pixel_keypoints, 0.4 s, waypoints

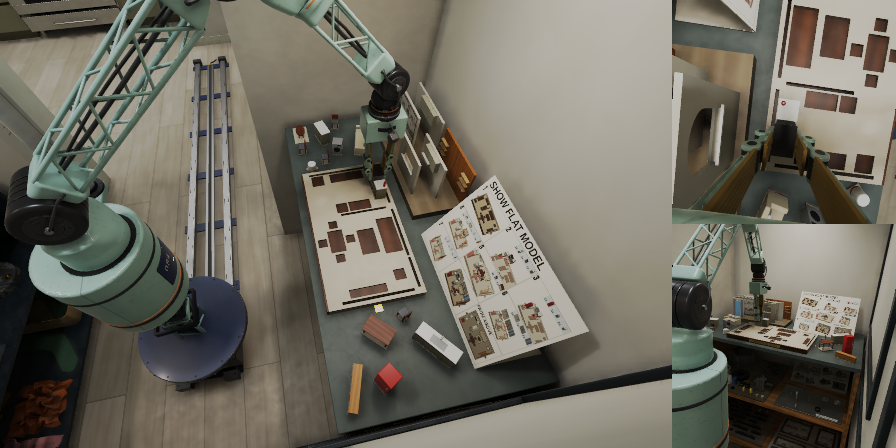R 139 -180 1129, 1 58 81, -98 17 -11, 36. Base. Camera 949, -1 -54 -84

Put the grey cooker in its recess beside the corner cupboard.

R542380506545419505532423506 B500500500
